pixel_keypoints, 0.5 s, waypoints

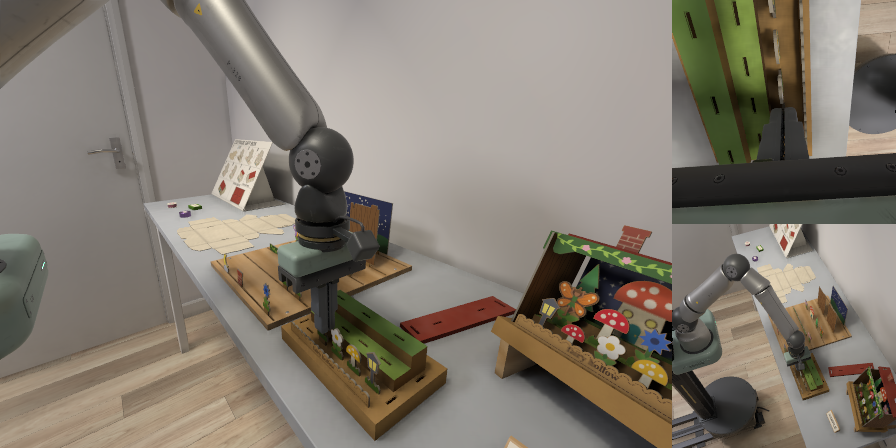R -16 137 438, 1 95 31, -80 19 -57, 1. Base. Camera 315, -1 -95 -30

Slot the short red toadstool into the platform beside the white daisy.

R486532505493646502483652508 B500500500
